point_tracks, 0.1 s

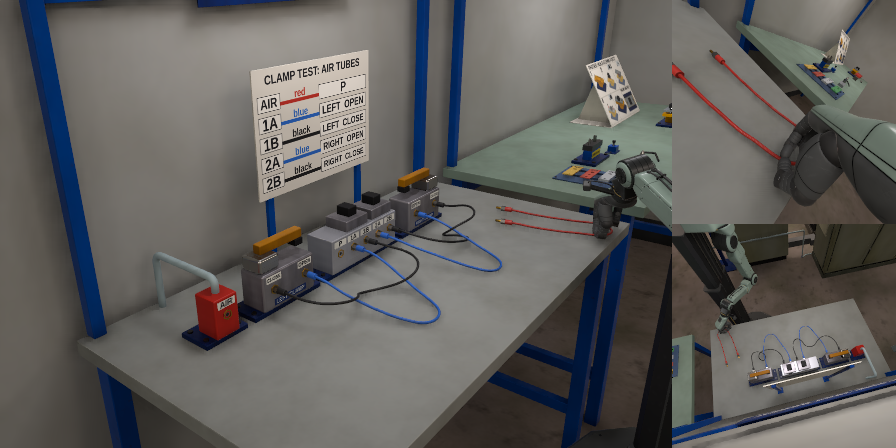R 712 34 1688, -7 91 40, 26 -37 89, 0, tips 22 46 129, 25 63 131, 8 54 76, -13 51 68. Base. Camera 689, -2 -92 -38
0: (607.5, 194.6, 1.639)
1: (596.9, 237.0, 1.679)
2: (596.1, 234.2, 1.697)
3: (0.022, 0.046, 0.129)
4: (0.025, 0.063, 0.131)
5: (0.008, 0.054, 0.076)
6: (-0.013, 0.051, 0.068)
base: (0.000, 0.000, 0.000)

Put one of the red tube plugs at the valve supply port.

0: (607.4, 195.3, 1.640)
1: (596.9, 237.7, 1.679)
2: (596.0, 234.9, 1.697)
3: (0.023, 0.045, 0.127)
4: (0.025, 0.067, 0.129)
5: (0.008, 0.054, 0.080)
6: (-0.013, 0.050, 0.074)
